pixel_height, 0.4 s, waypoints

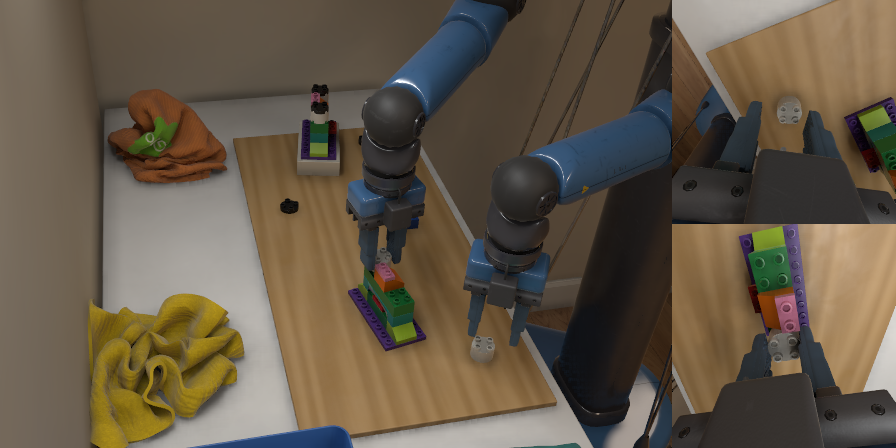R 89 725 878, 0 100 0, -92 0 -40, 30. L 234 742 756, 1 100 0, -95 0 30, 43. Base. Camera 825, 2 61 79, 100 -4 0

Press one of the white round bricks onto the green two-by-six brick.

R380258092500500500470 L494327082 B500500500
